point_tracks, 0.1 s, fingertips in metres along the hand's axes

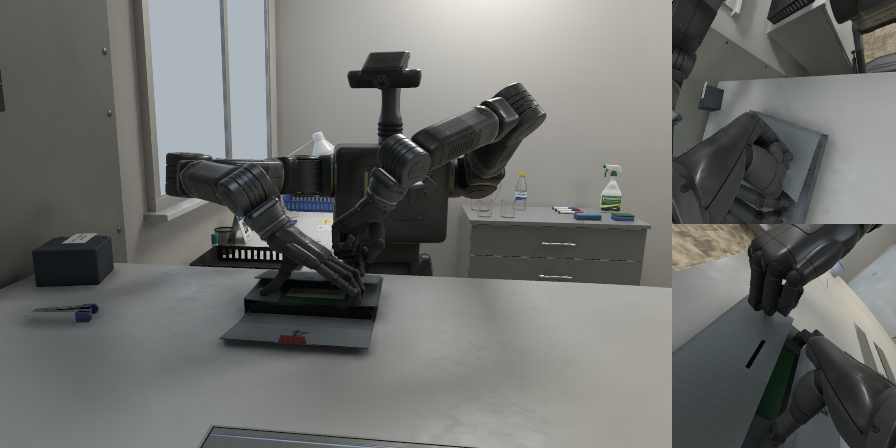R -43 134 920, 0 98 20, 99 3 -14, 96, tips 15 -36 106, 21 130 107, 4 131 108, -12 131 105, -31 125 84. L 43 87 984, -5 100 -8, 72 -2 -69, 0, tips 21 -44 80, 18 -44 123, 6 -43 74, -10 -40 67, -22 -38 60. Camera 346, 0 -98 -21
0: (309.3, 232.7, 0.896)
1: (277.5, 298.9, 0.928)
2: (343.5, 302.0, 0.912)
3 thumb: (0.015, -0.036, 0.106)
4 index: (0.021, 0.130, 0.107)
5 middle: (0.004, 0.131, 0.108)
6 ring: (-0.012, 0.131, 0.105)
7 little: (-0.031, 0.125, 0.084)
10: (361.0, 205.8, 0.994)
11: (362.3, 270.5, 0.977)
12: (354.2, 270.1, 0.991)
13 thumb: (0.021, -0.044, 0.080)
14 index: (0.018, -0.044, 0.123)
15 middle: (0.006, -0.043, 0.074)
16 ring: (-0.010, -0.040, 0.067)
17 little: (-0.022, -0.038, 0.060)

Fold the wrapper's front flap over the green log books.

0: (309.4, 234.3, 0.896)
1: (277.2, 300.2, 0.929)
2: (343.2, 303.7, 0.913)
3 thumb: (0.016, -0.035, 0.107)
5 middle: (0.003, 0.128, 0.109)
7 little: (-0.030, 0.125, 0.084)
10: (360.8, 211.9, 0.995)
11: (362.2, 276.6, 0.979)
12: (354.1, 276.1, 0.993)
14 index: (0.017, -0.047, 0.124)
15 middle: (0.006, -0.044, 0.075)
